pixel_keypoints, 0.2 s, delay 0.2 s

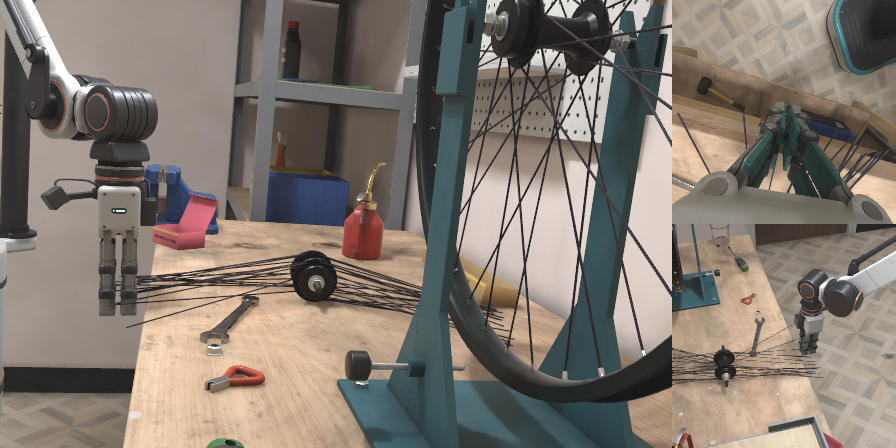R -297 104 969, -6 99 14, -28 -15 95, 5. Camera 275, 10 -98 -15

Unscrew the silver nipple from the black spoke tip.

R287493569283609505284616499
